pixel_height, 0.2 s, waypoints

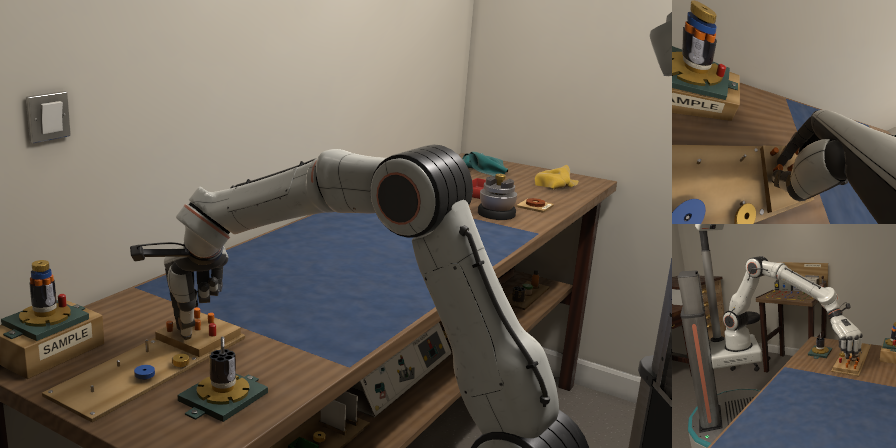R -255 657 1308, -1 100 4, -35 -4 94, 0, tips 21 52 176, 24 82 178, 8 62 104, -14 57 92, -30 56 83. Base. Camera 703, 1 33 95, 100 -3 0

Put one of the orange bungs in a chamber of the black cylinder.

R184320053t501506498i500494498m501500495r500500496l501501496
